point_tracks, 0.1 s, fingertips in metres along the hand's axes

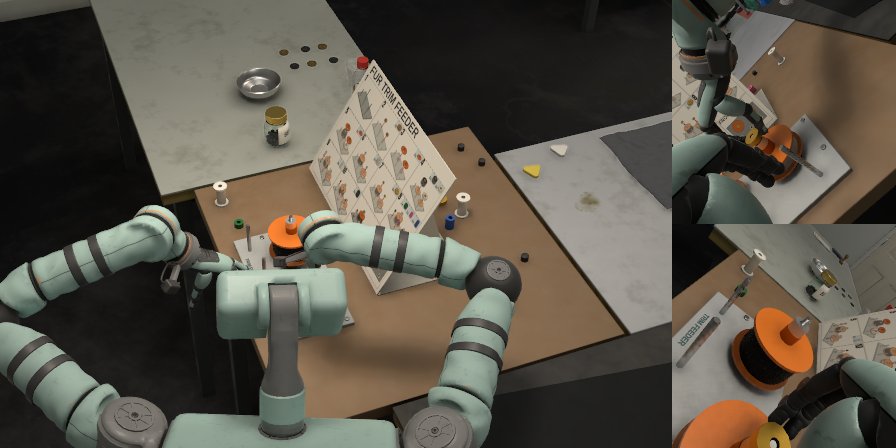R -41 86 1871, 0 73 68, -8 -68 73, 28, tips 14 19 105, 17 59 106, 4 59 105. L -202 125 1768, 0 73 68, -91 28 -30, 81, tips 13 11 103, 18 -89 104, 4 -89 106. Base. Camera 1428, 0 -73 -68
0: (312.3, 222.1, 1.789)
1: (313.8, 279.0, 1.854)
2: (312.1, 260.6, 1.888)
3 thumb: (0.014, 0.019, 0.105)
4 index: (0.017, 0.059, 0.106)
5 middle: (0.004, 0.059, 0.105)
10: (213.7, 245.2, 1.686)
11: (191.8, 303.5, 1.753)
12: (246.3, 286.0, 1.783)
13 thumb: (0.013, 0.011, 0.103)
14 index: (0.018, -0.089, 0.104)
15 middle: (0.004, -0.089, 0.106)
base: (0.000, 0.000, 0.000)

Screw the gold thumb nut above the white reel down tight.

0: (312.1, 222.1, 1.789)
1: (314.1, 282.5, 1.847)
2: (311.7, 257.4, 1.895)
3 thumb: (0.013, 0.009, 0.105)
4 index: (0.018, 0.068, 0.106)
5 middle: (0.004, 0.067, 0.105)
10: (213.8, 245.2, 1.686)
11: (191.8, 303.4, 1.753)
12: (246.3, 286.0, 1.783)
15 middle: (0.004, -0.090, 0.106)
